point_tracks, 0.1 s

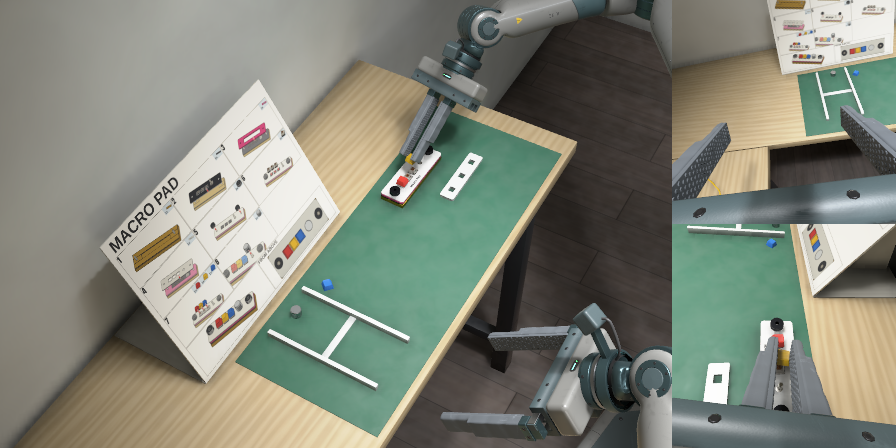R 140 -132 1874, -47 87 16, -74 -49 46, 14. L 176 195 1268, -70 11 71, 50 -63 59, 128. Base. Camera 1423, -4 -64 -76
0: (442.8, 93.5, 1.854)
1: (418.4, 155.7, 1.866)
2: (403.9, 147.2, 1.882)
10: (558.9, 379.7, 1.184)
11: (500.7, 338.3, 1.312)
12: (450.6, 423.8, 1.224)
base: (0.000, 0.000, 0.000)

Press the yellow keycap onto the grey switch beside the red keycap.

0: (433.0, 102.7, 1.862)
1: (412.0, 165.3, 1.871)
2: (402.6, 161.2, 1.879)
10: (558.9, 379.7, 1.183)
11: (500.8, 338.3, 1.312)
12: (450.7, 423.8, 1.224)
